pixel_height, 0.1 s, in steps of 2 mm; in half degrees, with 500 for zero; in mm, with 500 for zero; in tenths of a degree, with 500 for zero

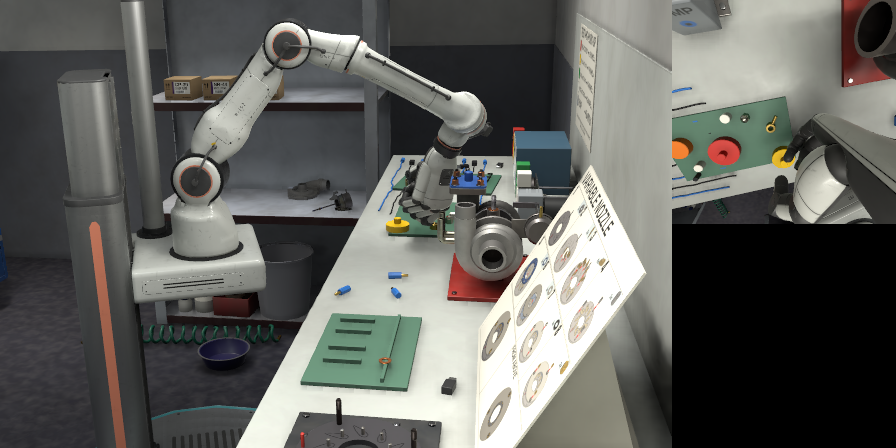R 163 543 1935, -54 41 74, 9 90 -43, 13, tips 24 42 154, 24 92 156, 9 62 105, -14 57 94, -30 56 84. Base. Camera 1450, -1 30 95, 100 3 0

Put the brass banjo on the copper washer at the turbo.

R410198453482520514500t501500500i500499499m500501500r500500500l500500500 B500500500
